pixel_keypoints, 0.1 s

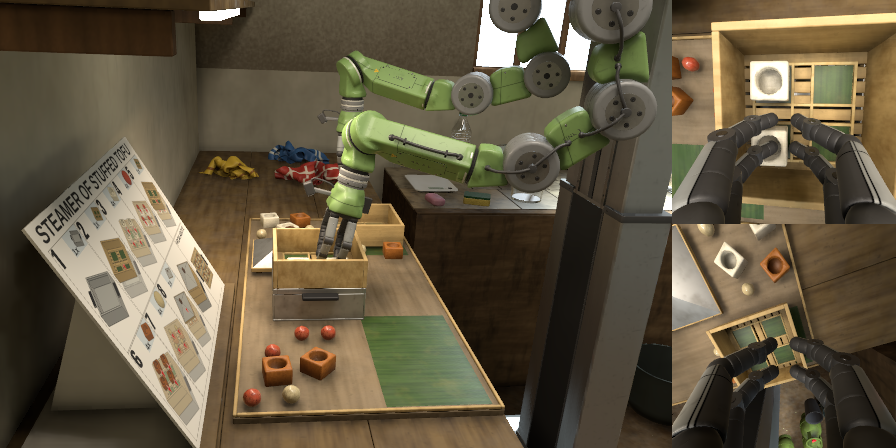R 35 -158 1620, -4 94 34, 19 -33 93, 12, tips 18 -14 147, 18 14 146, -18 14 147, -18 -14 147. L -13 63 1208, -29 93 22, -10 -25 96, 13, tips 18 15 146, 18 -15 146, -18 -15 146, -18 14 147. Base. Camera 1369, 4 -94 -34

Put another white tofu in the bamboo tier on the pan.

R510349500507418498509411502t500500500i500500501m500501500r500499500 L510453496492533499493541494t500500500i500500500r500500500 B500500500
